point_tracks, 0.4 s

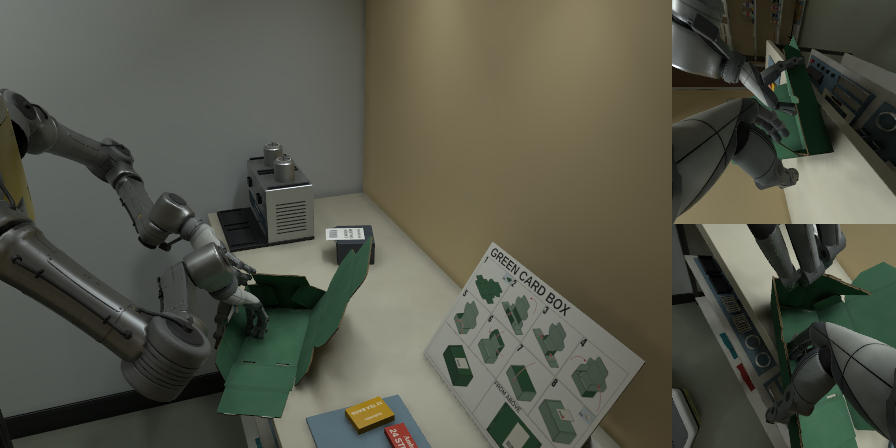R -233 262 1309, -15 95 27, 67 -11 73, 82, tips 10 -2 134, 24 93 136, 6 100 134, -11 104 132. L -238 121 1406, 69 48 53, -37 -40 84, 53, tips 13 -17 134, 25 -85 135, 6 -86 136, -14 -90 132. Base. Camera 1651, -1 -90 -43
0: (240.0, 287.9, 1.276)
1: (216.8, 341.0, 1.272)
2: (252.0, 329.9, 1.347)
3: (0.010, -0.002, 0.134)
4: (0.024, 0.093, 0.136)
5: (0.006, 0.100, 0.134)
6: (-0.011, 0.104, 0.132)
10: (200.4, 249.7, 1.342)
11: (236.6, 264.9, 1.436)
12: (243.2, 278.5, 1.376)
13: (0.013, -0.017, 0.134)
14: (0.025, -0.085, 0.135)
15: (0.006, -0.086, 0.136)
16: (-0.014, -0.090, 0.132)
base: (0.000, 0.000, 0.000)

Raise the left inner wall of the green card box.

0: (241.5, 291.7, 1.283)
1: (213.0, 345.4, 1.267)
2: (255.2, 333.4, 1.359)
3: (0.009, -0.007, 0.134)
4: (0.027, 0.125, 0.130)
5: (0.007, 0.121, 0.134)
6: (-0.011, 0.110, 0.132)
10: (201.0, 250.2, 1.343)
11: (237.0, 265.3, 1.438)
12: (243.8, 278.8, 1.378)
13: (0.013, -0.016, 0.134)
14: (0.025, -0.086, 0.135)
15: (0.006, -0.085, 0.135)
16: (-0.012, -0.088, 0.132)
base: (0.000, 0.000, 0.001)
